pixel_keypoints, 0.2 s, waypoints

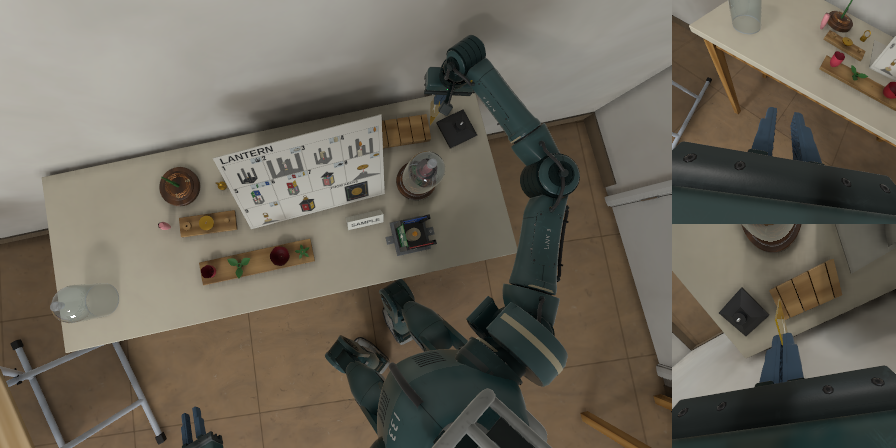R 267 -323 994, 1 11 99, -100 -5 1, 1. L -350 465 930, -39 -59 70, 86 -52 4, 19. Base. Camera 1922, 0 -11 -99

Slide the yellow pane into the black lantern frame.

R615279500603313500598313500 L362857500 B512515439
